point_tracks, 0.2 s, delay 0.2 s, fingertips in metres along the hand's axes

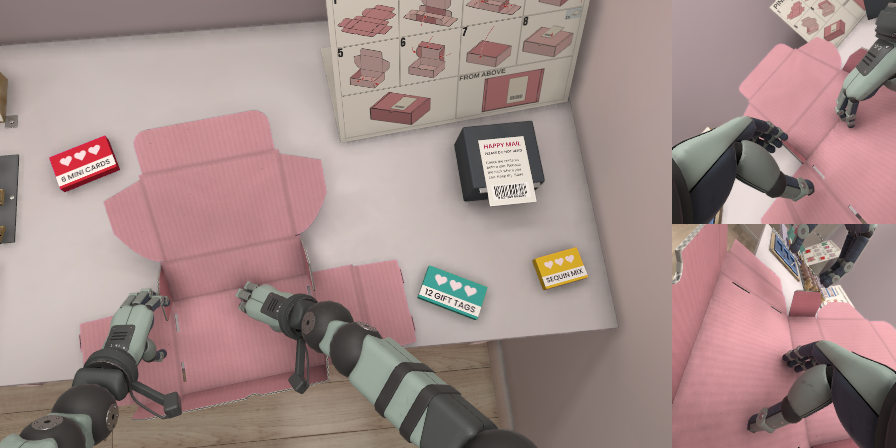R -109 149 966, -4 25 97, -90 -44 8, 80, tips 13 -8 103, 17 85 105, 4 85 105, -10 86 102. L -254 152 863, 13 17 98, 4 98 -17, 60, tips 13 -3 105, 18 -76 105, 3 -75 105, -10 -76 102. Base. Camera 1785, 1 -26 -97
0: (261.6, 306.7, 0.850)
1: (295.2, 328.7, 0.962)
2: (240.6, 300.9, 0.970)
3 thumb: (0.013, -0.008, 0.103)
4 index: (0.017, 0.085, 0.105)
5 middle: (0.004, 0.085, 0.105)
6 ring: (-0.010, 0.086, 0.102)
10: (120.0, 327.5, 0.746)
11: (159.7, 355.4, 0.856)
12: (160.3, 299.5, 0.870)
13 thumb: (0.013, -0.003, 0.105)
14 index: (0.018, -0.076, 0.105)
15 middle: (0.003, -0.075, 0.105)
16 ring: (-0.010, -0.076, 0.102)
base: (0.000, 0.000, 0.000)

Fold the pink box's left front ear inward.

0: (264.3, 309.1, 0.863)
1: (294.8, 330.0, 0.974)
2: (248.7, 306.9, 0.983)
3 thumb: (0.011, -0.003, 0.104)
4 index: (0.017, 0.086, 0.105)
5 middle: (0.005, 0.075, 0.107)
10: (104.4, 394.0, 0.723)
11: (143.3, 403.6, 0.840)
12: (155.6, 347.8, 0.843)
13 thumb: (0.013, -0.002, 0.105)
14 index: (0.018, -0.075, 0.105)
15 middle: (0.003, -0.076, 0.105)
16 ring: (-0.010, -0.075, 0.103)
